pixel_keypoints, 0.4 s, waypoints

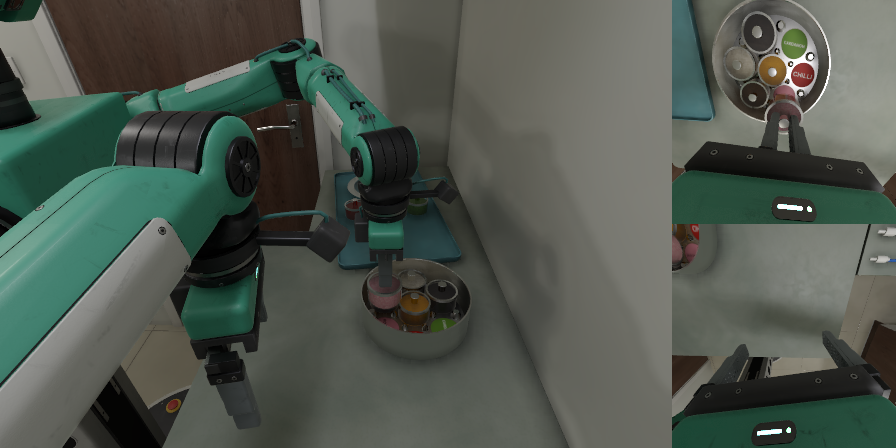R -84 133 361, 7 84 54, 12 53 -84, 110. L 81 84 593, 8 84 54, -8 55 -83, 15. Base. Camera 1376, -8 -84 -54

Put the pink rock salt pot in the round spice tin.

R388557500 L548501525548595533547583512 B500500500
